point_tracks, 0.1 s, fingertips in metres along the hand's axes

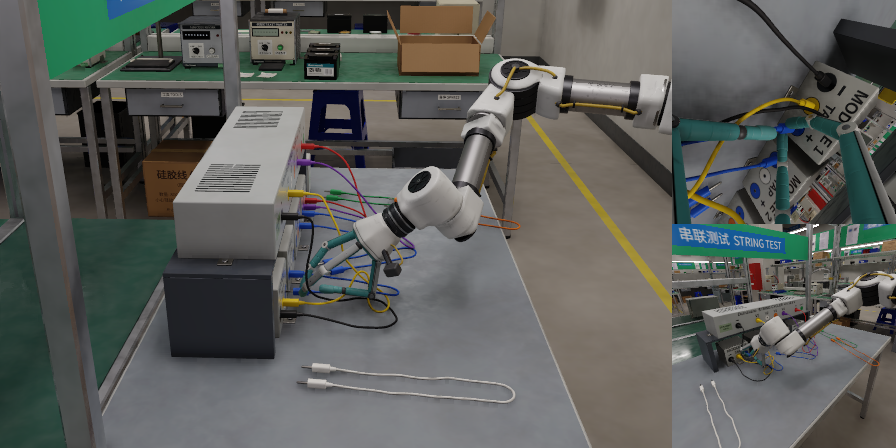R -56 120 1338, -75 58 30, -65 -71 -27, 12, tips 0 -16 168, 11 2 197, -9 2 197. Base. Camera 1460, 0 -92 -40
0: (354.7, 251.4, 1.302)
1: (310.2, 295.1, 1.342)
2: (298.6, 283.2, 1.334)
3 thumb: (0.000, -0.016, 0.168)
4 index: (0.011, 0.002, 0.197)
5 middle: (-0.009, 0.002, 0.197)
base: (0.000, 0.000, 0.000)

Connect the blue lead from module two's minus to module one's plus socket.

0: (351.7, 251.5, 1.303)
1: (305.1, 293.1, 1.341)
2: (297.8, 285.6, 1.335)
4 index: (-0.001, 0.001, 0.193)
5 middle: (0.003, 0.000, 0.193)
